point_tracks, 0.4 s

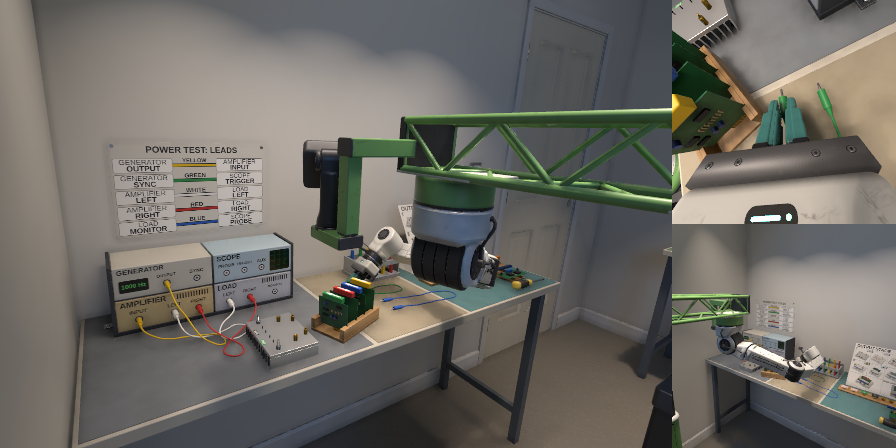R 34 221 1227, -65 74 -15, -33 -10 94, 11. Base. Camera 548, 4 -97 -24
0: (368.3, 262.2, 1.245)
1: (346.9, 290.8, 1.212)
2: (343.6, 288.3, 1.241)
base: (0.000, 0.000, 0.000)

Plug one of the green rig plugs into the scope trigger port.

0: (350.1, 236.4, 1.195)
1: (331.7, 268.7, 1.195)
2: (331.4, 267.2, 1.215)
